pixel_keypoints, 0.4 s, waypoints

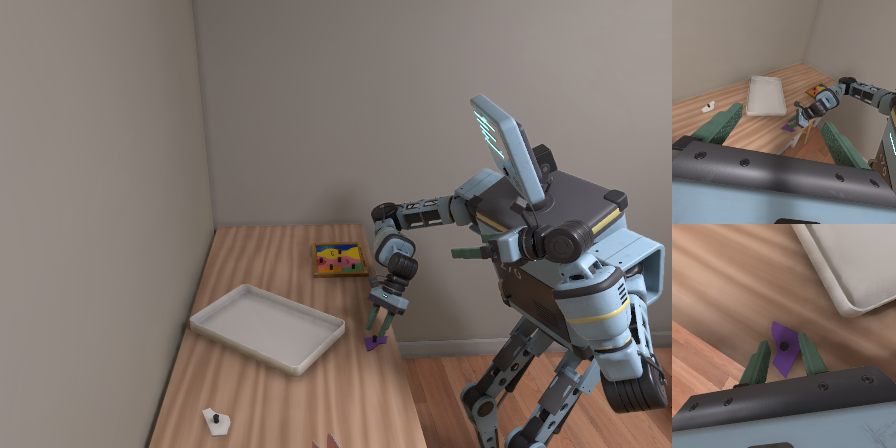R 118 318 1562, -40 92 0, -71 -30 64, 40. L 296 47 1127, -67 7 74, 71 -24 67, 110. Base. Camera 980, 1 -91 -41

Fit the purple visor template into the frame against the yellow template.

R553610504545672504530659504 L686527500
